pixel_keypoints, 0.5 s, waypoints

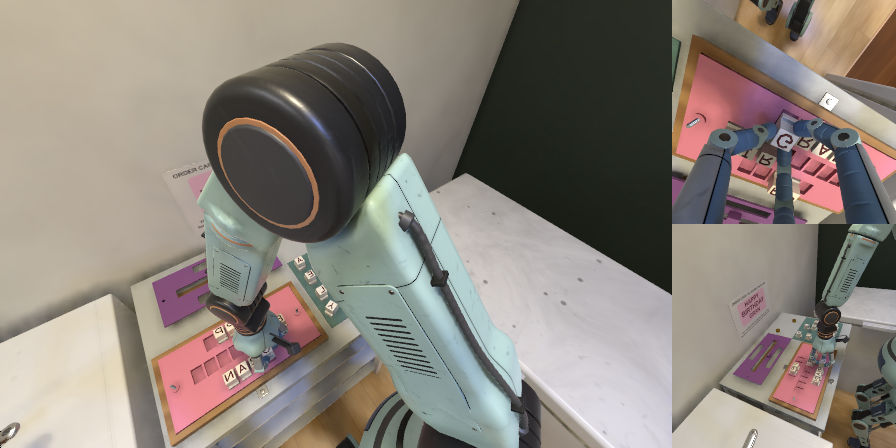R -160 286 637, 0 68 73, -82 42 -39, 23, tips 0 -18 146, 19 10 146, -17 10 146. Base. Camera 1544, 0 -68 -73

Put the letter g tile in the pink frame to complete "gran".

R420657521435682512425694521t500505498i491496496m510496496
